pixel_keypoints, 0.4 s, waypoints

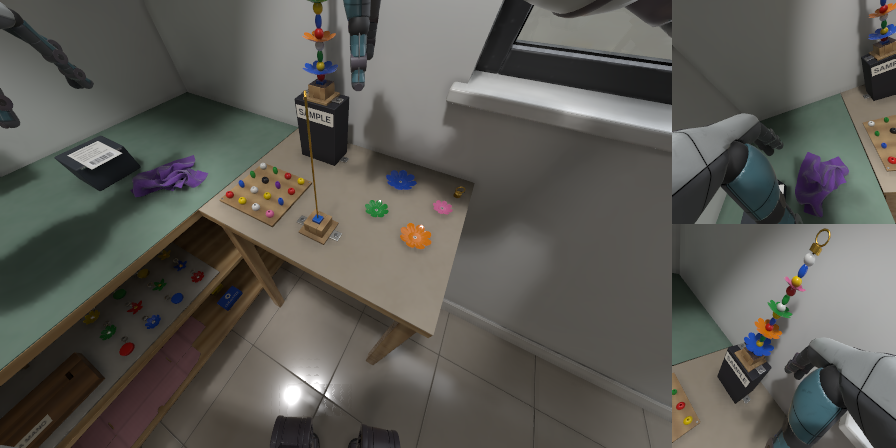R 42 -284 393, 0 60 80, 10 -80 60, 119, tips 21 -14 152, 30 130 154, 6 130 155. L -497 -220 383, 0 60 80, -10 79 -60, 119, tips 21 13 152, 30 -130 154, 6 -130 154. Base. Head 6 53. Camera 1234, 0 -60 -80

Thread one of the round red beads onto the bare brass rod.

R530119443520292449523246461 L127159500
